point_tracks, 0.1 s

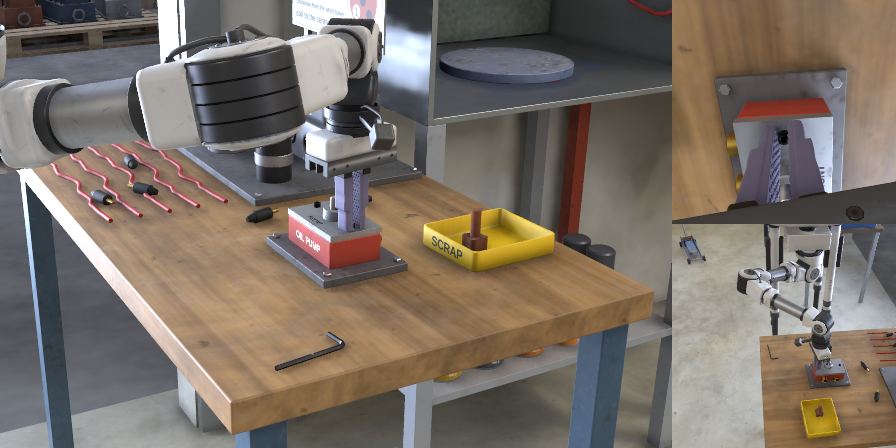R 20 -6 1295, 1 93 36, -79 23 -57, 9. Base. Camera 528, 1 -93 -36
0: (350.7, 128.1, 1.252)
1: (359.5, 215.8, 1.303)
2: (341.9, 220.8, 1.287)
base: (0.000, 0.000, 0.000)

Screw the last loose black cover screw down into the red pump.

0: (350.6, 128.7, 1.253)
1: (357.7, 218.5, 1.297)
2: (341.9, 219.3, 1.295)
